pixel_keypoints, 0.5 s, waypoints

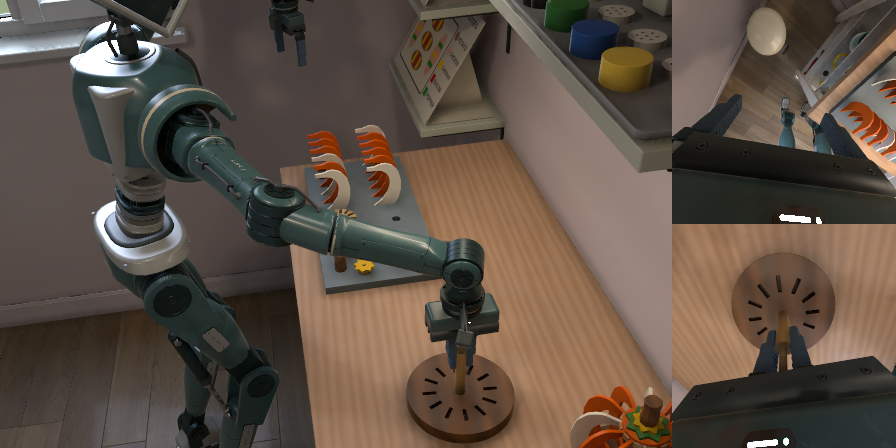R 210 227 1260, 7 80 59, -99 14 -7, 17. L -119 -451 1986, 7 80 59, 52 47 -71, 110. Base. Camera 1902, -7 -81 -59

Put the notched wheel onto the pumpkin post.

R624623502639697502606705501 L450180499466257499443235499 B500500500
